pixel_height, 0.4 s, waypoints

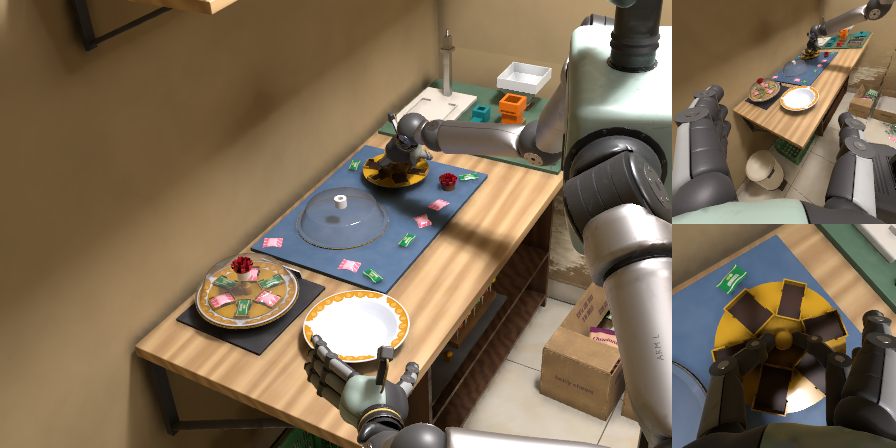R 64 1166 1942, -17 76 63, 92 -12 38, 17, tips 0 -19 145, 23 89 139, 0 16 147, -23 89 139. L -32 879 901, -13 22 97, 95 32 5, 126, tips 0 76 145, 23 -74 147, 0 -74 147, -23 -74 147. Camera 1230, -5 57 82, 100 8 0

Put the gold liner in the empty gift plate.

R393150112500493500485t500506498i500497501m500493498r500497501 L362363351
